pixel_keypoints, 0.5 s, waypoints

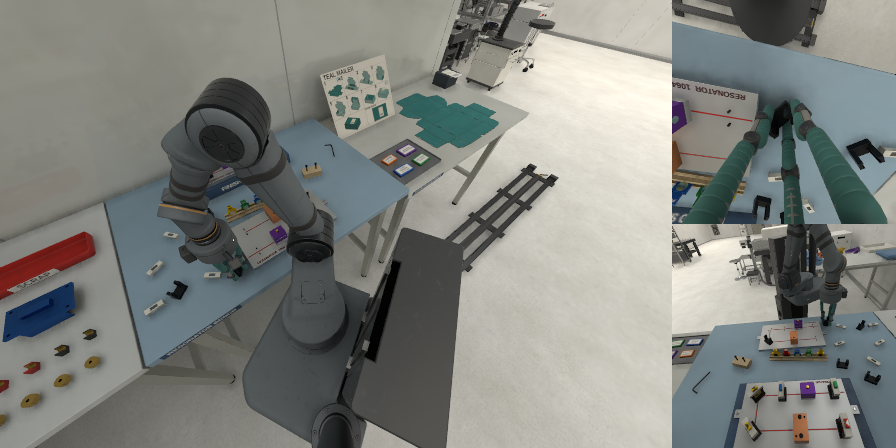R -304 140 684, -1 59 81, 4 81 -59, 31. Base. Camera 662, 0 -58 -81

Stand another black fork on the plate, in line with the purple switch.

R390495411408524422405543427
